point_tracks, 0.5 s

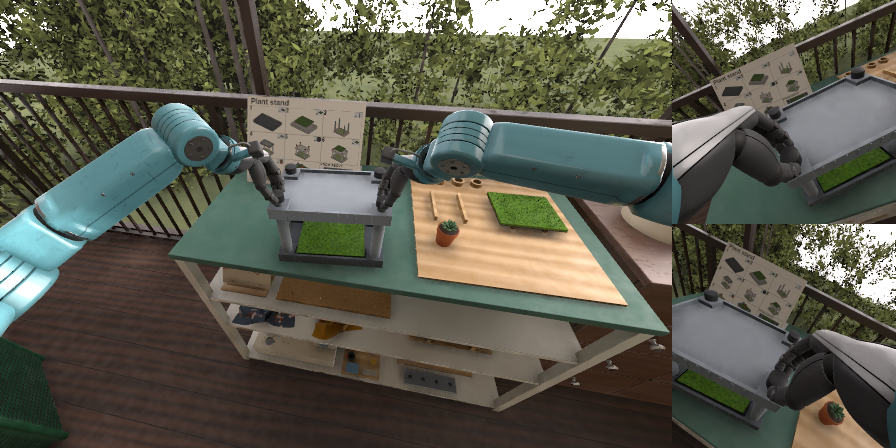R 106 -53 551, -33 66 68, 13 -68 72, 23, tips 16 28 124, 23 66 125, 7 65 125. L -134 -68 565, 33 69 64, -3 69 -73, 23, tips 15 -27 124, 23 -65 126, 7 -66 125. Base. Head 0 44. Camera 557, 0 -72 -69
0: (413.6, 151.3, 0.470)
1: (384.0, 204.6, 0.536)
2: (383.9, 192.6, 0.567)
3: (0.016, 0.028, 0.124)
4: (0.023, 0.066, 0.125)
5: (0.007, 0.065, 0.125)
10: (244.3, 144.2, 0.488)
11: (272.7, 198.3, 0.549)
12: (276.6, 186.6, 0.580)
13: (0.015, -0.027, 0.124)
14: (0.023, -0.065, 0.126)
15: (0.007, -0.066, 0.125)
base: (0.000, 0.000, 0.000)
head: (-0.001, 0.761)

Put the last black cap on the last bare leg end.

0: (412.3, 157.2, 0.477)
1: (383.1, 206.6, 0.549)
2: (383.1, 198.6, 0.569)
3: (0.017, 0.041, 0.121)
4: (0.023, 0.061, 0.124)
5: (0.007, 0.059, 0.122)
10: (246.0, 149.7, 0.495)
11: (274.5, 200.2, 0.562)
12: (276.9, 192.7, 0.582)
13: (0.016, -0.038, 0.122)
14: (0.022, -0.058, 0.124)
15: (0.007, -0.061, 0.124)
